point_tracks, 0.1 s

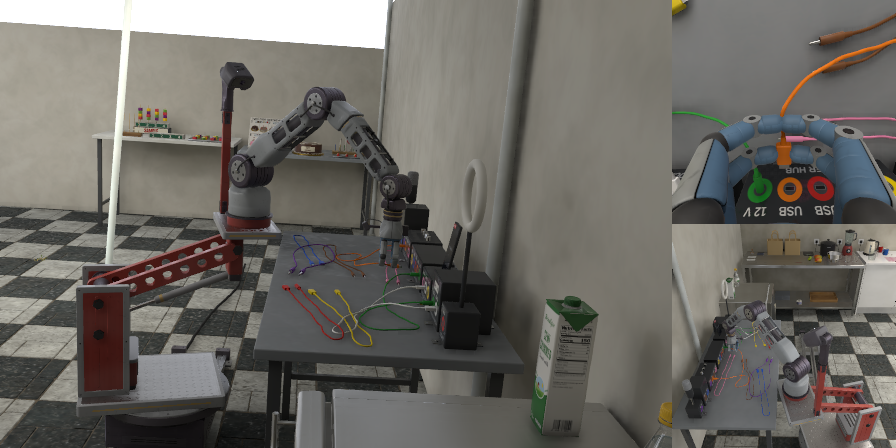R 159 132 2073, -9 98 18, 5 -18 98, 0, tips 19 -7 130, 18 4 130, -18 13 130, -18 -15 130. Base. Camera 1420, 7 -97 -21
0: (390.3, 227.9, 2.051)
1: (386.3, 266.4, 2.063)
2: (386.1, 264.9, 2.083)
3: (0.019, -0.007, 0.130)
4: (0.018, 0.004, 0.130)
5: (-0.018, 0.013, 0.130)
6: (-0.018, -0.015, 0.130)
base: (0.000, 0.000, 0.000)

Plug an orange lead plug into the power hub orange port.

0: (398.0, 231.0, 2.054)
1: (394.4, 269.6, 2.066)
2: (393.7, 268.0, 2.086)
3: (0.018, 0.018, 0.107)
4: (0.018, -0.031, 0.092)
5: (-0.018, -0.022, 0.096)
6: (-0.018, 0.022, 0.096)
